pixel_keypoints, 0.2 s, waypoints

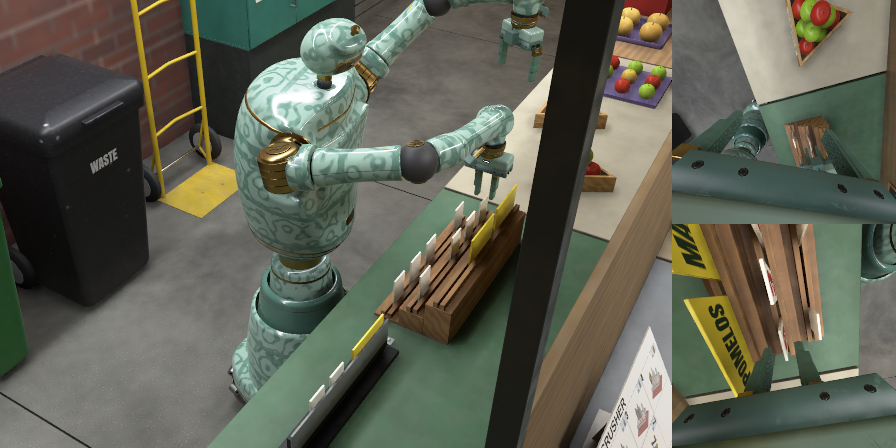R 385 -83 2013, 0 80 60, -85 -31 42, 29. L 480 -414 2065, 0 80 60, 50 52 -70, 110. Base. Camera 1297, 0 -80 -60

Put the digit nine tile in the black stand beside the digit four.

R651404507655466507637458507 L685202500695281500663253500 B500500500
